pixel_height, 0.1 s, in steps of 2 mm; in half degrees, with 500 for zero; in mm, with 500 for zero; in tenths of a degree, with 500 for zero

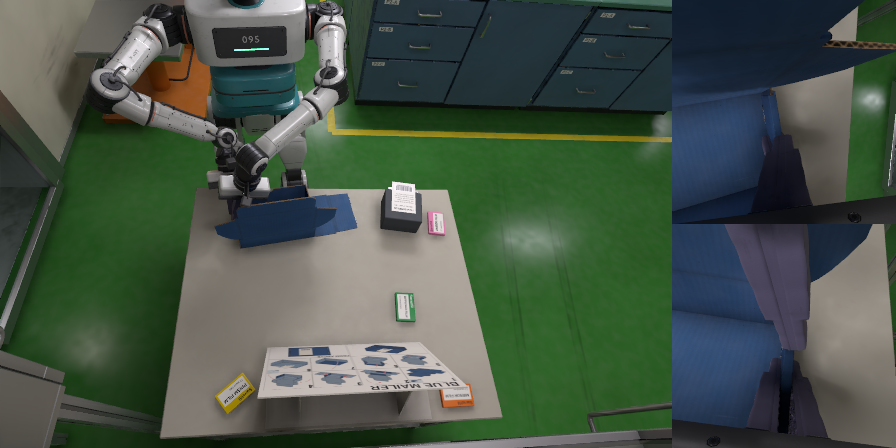R -203 1062 607, 15 73 -67, -97 -1 -23, 9. L -201 1002 592, -26 96 -7, -94 -27 -21, 0. Base. Camera 1885, 8 86 50, 100 -9 0

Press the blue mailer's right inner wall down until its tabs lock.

R238224406503500500497 L238222425502500497501 B500500500
